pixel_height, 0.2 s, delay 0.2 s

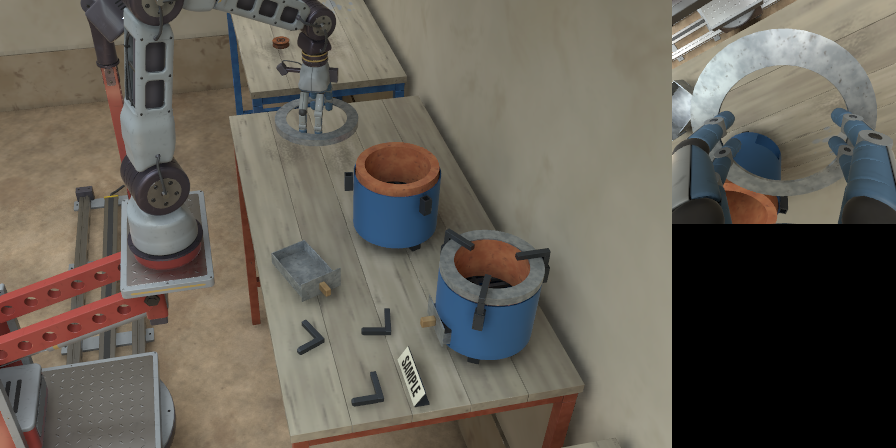R -52 983 1624, 0 100 0, 18 0 98, 109, tips 18 -64 148, 18 62 148, -18 63 148, -18 -62 148. Base. Camera 1205, 0 63 78, 100 1 0

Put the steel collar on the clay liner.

R355129236499489499517t501486495i500530487m500523491r500473488 B500500500
